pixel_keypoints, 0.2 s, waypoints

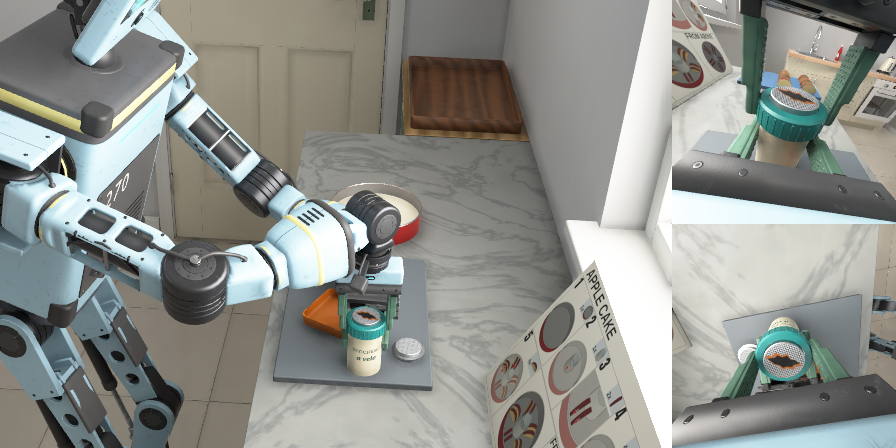R 52 168 1521, -3 86 51, -100 -4 0, 69. L 51 204 1540, -10 68 -73, -99 -7 7, 58. Camera 1045, 3 -85 -52

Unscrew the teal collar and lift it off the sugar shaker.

R532557499548635510508651489 L534596500510669500548673501
